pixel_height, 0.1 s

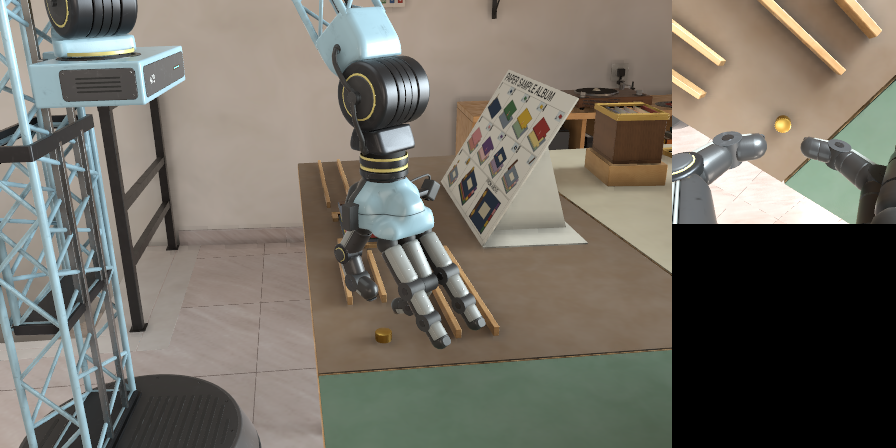R 51 393 777, 0 100 0, 65 1 -76, 34, tips 0 -30 158, 30 125 157, 0 27 160, -30 123 159. Camera 448, -1 34 94, 100 3 0

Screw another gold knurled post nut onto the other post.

R384312043499496500499t500500499i500500500m500500500r500503497
